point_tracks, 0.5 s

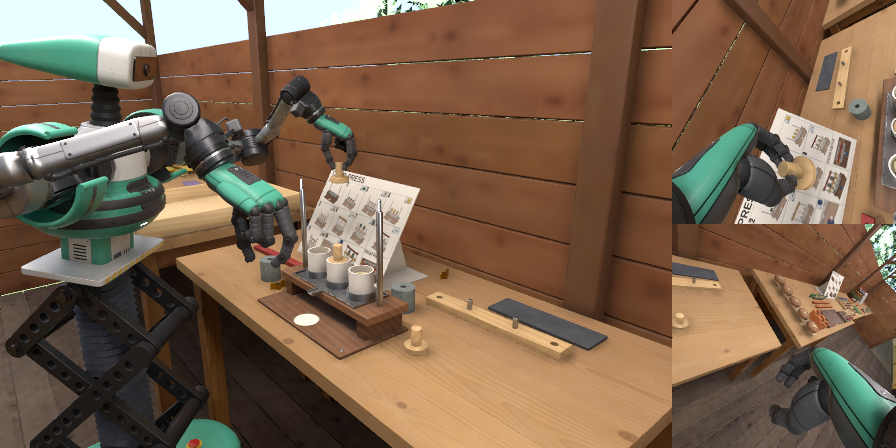R -104 44 711, 3 96 29, 93 8 -36, 31, tips 15 23 124, 24 70 126, 6 70 125, -10 40 66, -22 39 60. L 9 -157 1306, 5 89 44, -100 0 10, 14, tips 15 -31 124, 23 -61 125, 5 -59 125, -10 -43 56, -22 -42 51. Base. Camera 553, -3 -96 -28
0: (257.3, 171.7, 0.677)
1: (247.9, 251.9, 0.720)
2: (279.2, 255.5, 0.702)
3: (0.015, 0.023, 0.124)
4: (0.024, 0.070, 0.126)
5: (0.006, 0.070, 0.125)
6: (-0.010, 0.040, 0.066)
7: (-0.022, 0.039, 0.060)
10: (336.4, 119.2, 1.252)
11: (332.1, 164.0, 1.307)
12: (344.9, 163.8, 1.304)
13: (0.015, -0.031, 0.124)
14: (0.023, -0.061, 0.125)
15: (0.005, -0.059, 0.125)
16: (-0.010, -0.043, 0.056)
17: (-0.022, -0.042, 0.051)
base: (0.000, 0.000, 0.000)

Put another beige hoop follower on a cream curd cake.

0: (257.2, 171.8, 0.677)
1: (247.9, 252.0, 0.720)
2: (279.2, 255.6, 0.702)
7: (-0.021, 0.039, 0.060)
10: (315.7, 139.8, 1.160)
11: (314.5, 187.0, 1.214)
12: (322.7, 187.0, 1.212)
13: (0.016, -0.046, 0.119)
14: (0.022, -0.054, 0.123)
15: (0.005, -0.051, 0.122)
17: (-0.021, -0.042, 0.051)
base: (0.000, 0.000, -0.001)
